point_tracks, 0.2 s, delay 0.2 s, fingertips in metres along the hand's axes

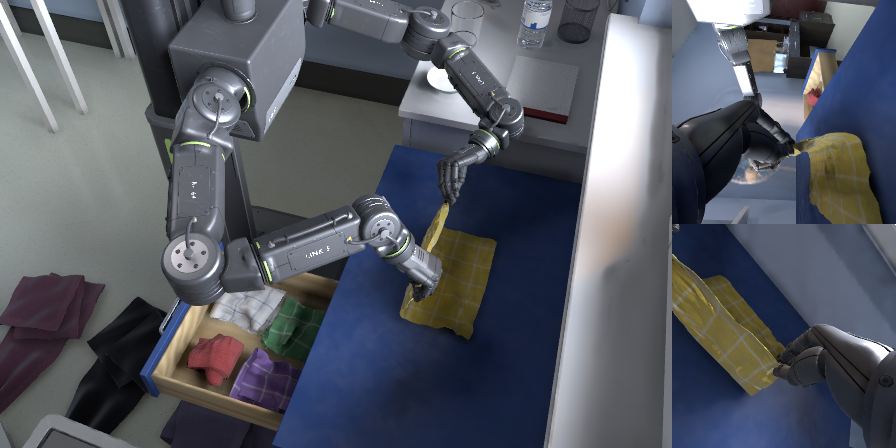R 149 111 1205, -6 63 78, 98 17 -6, 0, tips 14 38 104, 20 44 106, 3 39 104, -11 39 102, -24 40 92. L 227 -52 1340, -15 99 5, 95 13 30, 0, tips 11 -36 104, 18 -40 105, 2 -38 105, -10 -38 102, -23 -40 91. Base. Camera 1217, -3 -64 -77
0: (427.7, 244.2, 1.112)
1: (411.1, 282.8, 1.206)
2: (422.0, 284.7, 1.204)
3 thumb: (0.014, 0.038, 0.104)
4 index: (0.020, 0.044, 0.106)
5 middle: (0.003, 0.039, 0.104)
6 ring: (-0.011, 0.039, 0.102)
7 little: (-0.024, 0.040, 0.092)
10: (456.4, 138.4, 1.334)
11: (451.4, 197.8, 1.343)
12: (442.6, 196.5, 1.337)
13 thumb: (0.011, -0.036, 0.104)
14 index: (0.018, -0.040, 0.105)
15 middle: (0.002, -0.038, 0.105)
16 ring: (-0.010, -0.038, 0.102)
17 little: (-0.023, -0.040, 0.091)
base: (0.000, 0.000, 0.000)

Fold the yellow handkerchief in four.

0: (450.8, 254.0, 1.113)
1: (427.6, 290.6, 1.207)
2: (438.3, 293.1, 1.206)
3 thumb: (0.015, 0.056, 0.094)
4 index: (0.017, 0.031, 0.100)
5 middle: (0.004, 0.036, 0.103)
7 little: (-0.023, 0.040, 0.092)
10: (471.9, 145.5, 1.323)
11: (465.4, 204.6, 1.346)
12: (458.1, 204.1, 1.335)
13 thumb: (0.015, -0.057, 0.095)
14 index: (0.016, -0.028, 0.099)
15 middle: (0.004, -0.032, 0.102)
16 ring: (-0.010, -0.039, 0.102)
